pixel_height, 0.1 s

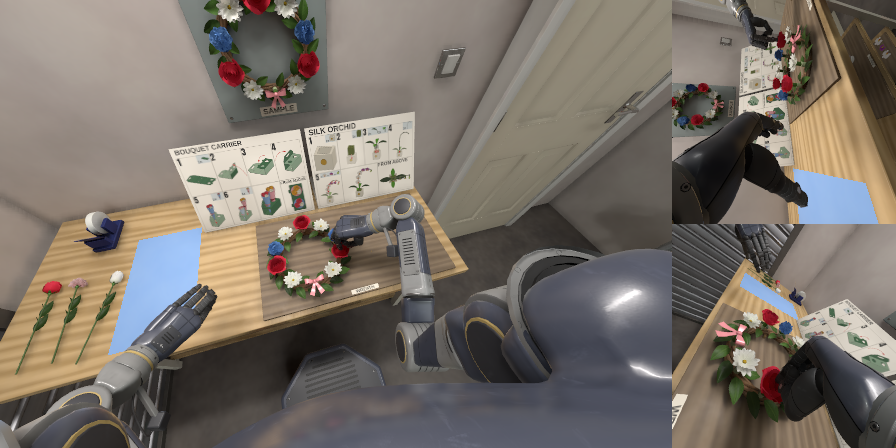R 15 607 340, -25 97 0, -97 -25 8, 0, tips 21 44 80, 18 46 123, 6 43 74, -10 40 67, -22 39 60. L -356 574 136, -40 73 56, -75 10 -66, 96, tips 15 12 123, 21 -106 124, 4 -106 125, -13 -107 122, -28 -104 102. Base. Head -15 55. Camera 709, 0 82 57, 100 0 0

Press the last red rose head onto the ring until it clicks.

R340248086499500498500t500500499i499504501m500500500r500500500l500500500 L189312135500500500500 B500500500
